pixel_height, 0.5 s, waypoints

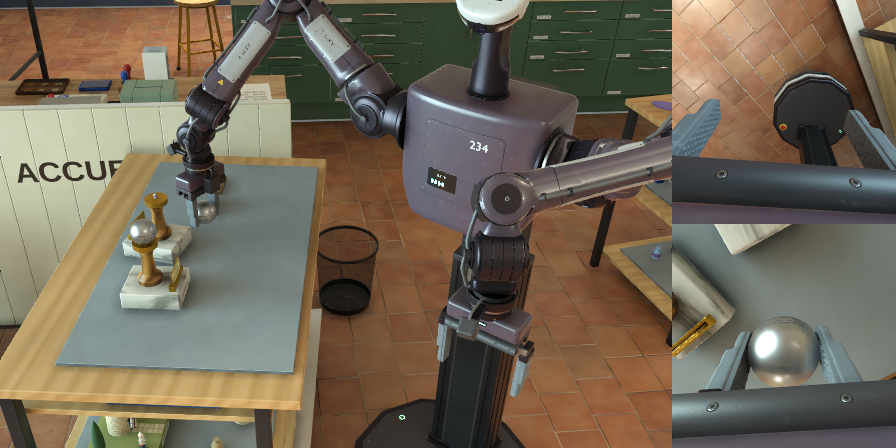R -290 885 1397, 0 100 -1, 58 0 82, 54. L 227 761 781, 0 100 0, -80 0 59, 110. Base. Camera 1031, 1 54 84, 100 -2 0

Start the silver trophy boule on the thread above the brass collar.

R162187189500468500490 L478368270500500500500 B500500500
